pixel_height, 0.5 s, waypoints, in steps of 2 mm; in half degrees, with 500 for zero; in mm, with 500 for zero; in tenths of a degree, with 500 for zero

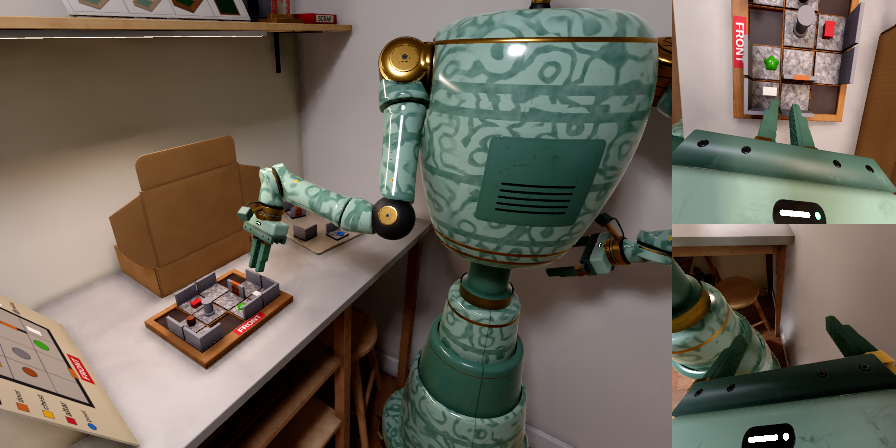R 589 533 857, -54 53 65, 62 -27 74, 110. L -196 500 779, -26 93 -27, -72 0 70, 17. Base. Camera 1411, 0 45 89, 100 1 0

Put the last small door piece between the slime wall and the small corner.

R558257439 L283227454500518500500 B500500500
